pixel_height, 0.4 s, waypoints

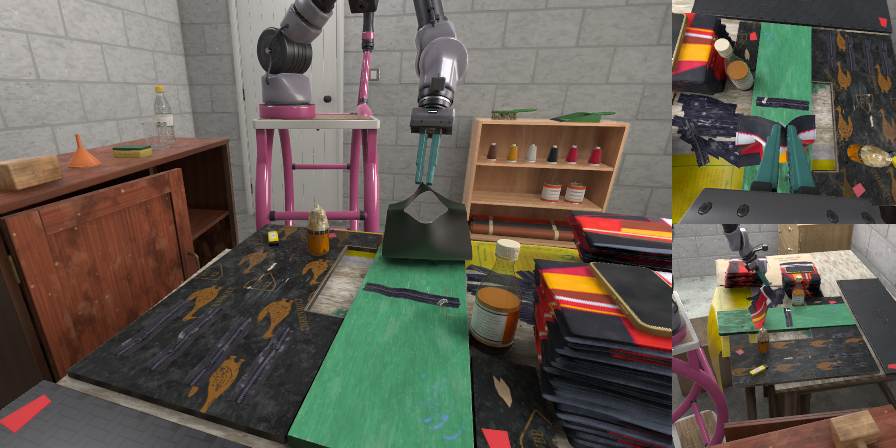R 172 159 676, -16 87 -46, -94 0 33, 9. Camera 381, 0 35 94, 100 0 0

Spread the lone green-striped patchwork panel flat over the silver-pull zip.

R415197202501498499498
